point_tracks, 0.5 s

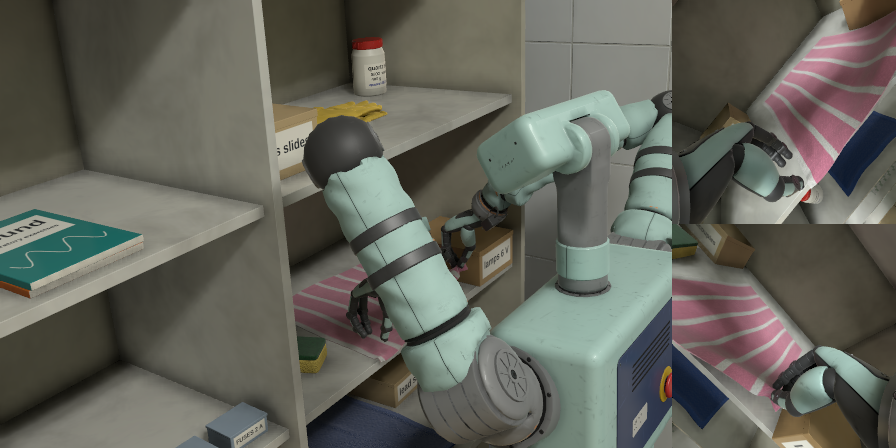R 224 71 1516, 5 92 39, -78 -21 59, 0, tips 12 35 103, 17 47 105, 4 46 104. L 63 174 1335, 12 94 32, 71 15 -69, 24, tips 13 -21 104, 18 -59 106, 3 -57 105. Camera 684, -8 -93 -35
0: (458.2, 200.6, 1.469)
1: (462.2, 262.8, 1.510)
2: (452.7, 260.2, 1.522)
3: (0.012, 0.035, 0.103)
4: (0.017, 0.047, 0.105)
5: (0.004, 0.046, 0.104)
10: (366.6, 261.9, 1.297)
11: (384.6, 333.9, 1.320)
12: (364.2, 327.5, 1.350)
13: (0.013, -0.021, 0.104)
14: (0.018, -0.059, 0.106)
15: (0.003, -0.057, 0.105)

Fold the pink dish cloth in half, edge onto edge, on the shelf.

0: (458.2, 200.7, 1.469)
1: (462.1, 262.8, 1.511)
2: (452.7, 260.2, 1.522)
3: (0.014, 0.043, 0.100)
4: (0.017, 0.040, 0.102)
5: (0.004, 0.045, 0.104)
10: (367.6, 275.7, 1.315)
11: (387.0, 347.7, 1.332)
12: (366.0, 340.4, 1.368)
13: (0.013, -0.019, 0.104)
14: (0.018, -0.061, 0.106)
15: (0.003, -0.060, 0.105)
